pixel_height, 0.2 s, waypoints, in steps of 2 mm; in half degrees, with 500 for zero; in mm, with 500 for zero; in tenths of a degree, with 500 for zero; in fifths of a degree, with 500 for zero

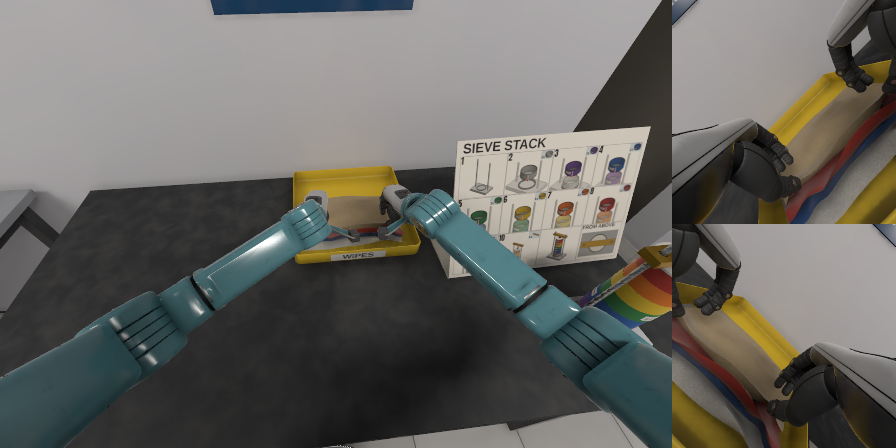R 130 525 498, -5 96 26, -18 -26 95, 18, tips 15 31 124, 21 64 126, 4 63 126. L -40 525 479, -1 96 27, 3 27 -96, 18, tips 15 -30 125, 21 -63 125, 4 -63 125. Base. Head 0 48. Camera 1353, 0 74 67, 100 0 0

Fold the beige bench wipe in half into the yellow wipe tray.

R389218417477499496501t500499500i500501499m500500500 L319224418477500500501t500500500i500500500m500500500 B500500500
